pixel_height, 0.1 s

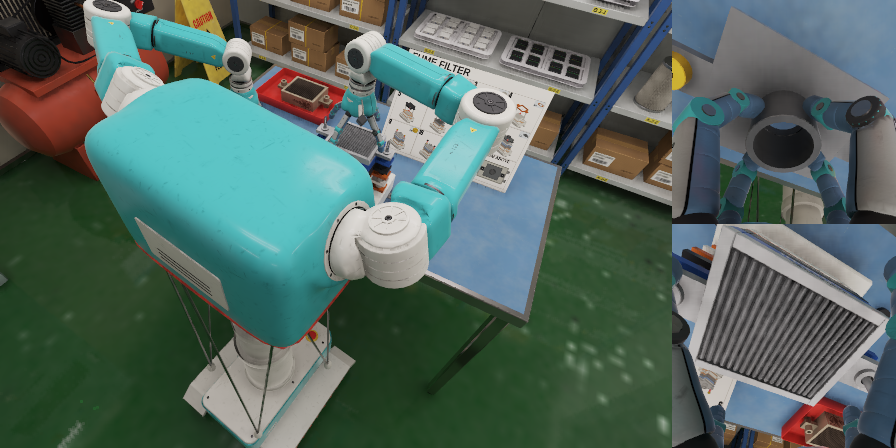R 89 627 776, 0 100 0, -71 0 70, 126, tips 0 -85 116, 84 0 116, 0 84 116, -85 0 116. L -219 747 939, 0 100 0, 69 0 72, 43, tips 0 27 123, 28 0 122, 0 -29 122, -28 0 122. Base. Camera 836, 5 79 61, 100 -6 0

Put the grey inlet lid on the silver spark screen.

R359121249500497500500t500508505i492500505m500493505r510500506 L249116122500500500485t500485494i478500491m500522490r521500491 B500500500
